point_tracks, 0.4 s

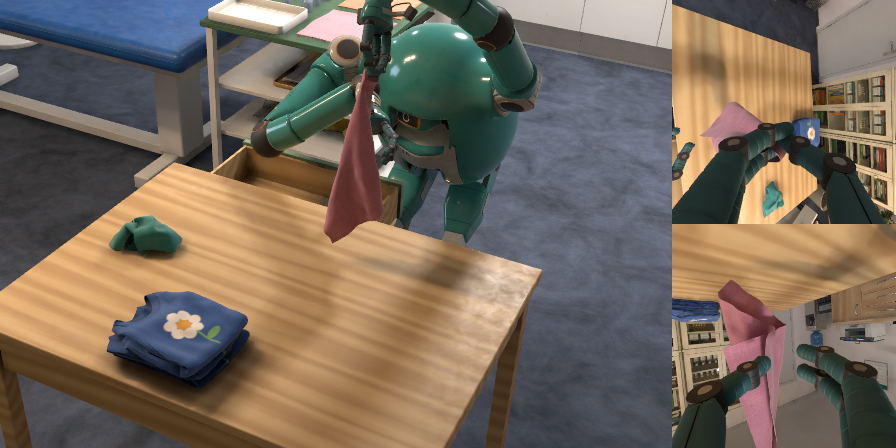R 86 -152 2093, 7 73 -68, 100 -3 7, 26, tips 0 -22 146, 12 21 147, -12 21 147. L 72 -305 1880, -9 98 -15, -44 -17 -88, 0, tips 0 2 145, 12 2 145, -12 -7 148. Base. Camera 1978, 2 -84 -55
0: (368.7, 119.0, 2.174)
1: (363.5, 154.6, 2.091)
2: (384.1, 154.1, 2.094)
3: (0.000, -0.022, 0.146)
4: (0.012, 0.021, 0.147)
5: (-0.012, 0.021, 0.147)
10: (376.4, 12.6, 1.898)
11: (369.0, 68.3, 1.872)
12: (373.1, 71.4, 1.889)
13: (0.000, 0.002, 0.145)
14: (0.012, 0.002, 0.145)
15: (-0.012, -0.007, 0.148)
base: (0.000, 0.000, 0.000)

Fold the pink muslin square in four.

0: (368.8, 119.0, 2.174)
1: (363.5, 154.6, 2.091)
2: (384.1, 154.0, 2.094)
10: (376.3, 12.5, 1.898)
11: (369.0, 68.2, 1.872)
12: (373.0, 71.4, 1.889)
13: (0.000, -0.013, 0.136)
14: (0.012, 0.011, 0.140)
15: (-0.012, 0.011, 0.139)
